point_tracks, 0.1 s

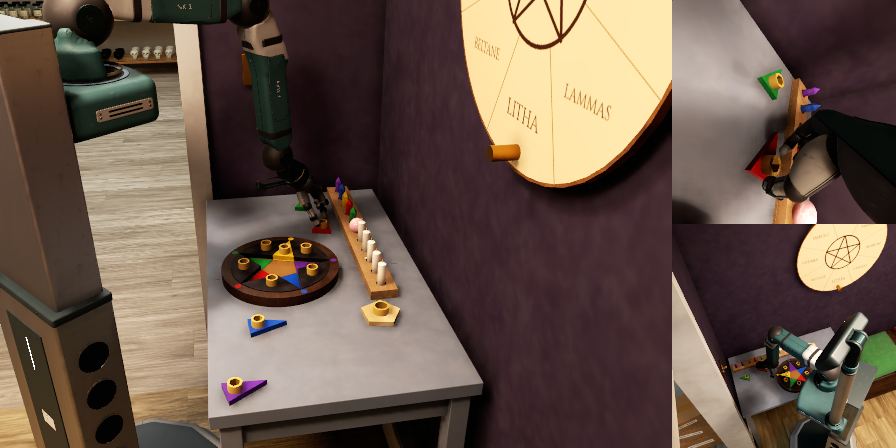R -40 -17 1639, 37 89 26, 32 -38 87, 23, tips 15 21 124, 15 73 125, 7 44 74. Base. Camera 782, 1 -89 -46
0: (302.1, 174.7, 1.609)
1: (316.8, 219.6, 1.621)
2: (322.3, 213.5, 1.658)
3: (0.015, 0.021, 0.124)
4: (0.015, 0.073, 0.125)
5: (0.007, 0.044, 0.074)
base: (0.000, 0.000, 0.000)

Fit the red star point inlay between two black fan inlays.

0: (302.1, 178.0, 1.614)
1: (317.1, 222.2, 1.628)
2: (322.0, 216.9, 1.661)
3: (0.015, 0.025, 0.124)
4: (0.015, 0.069, 0.125)
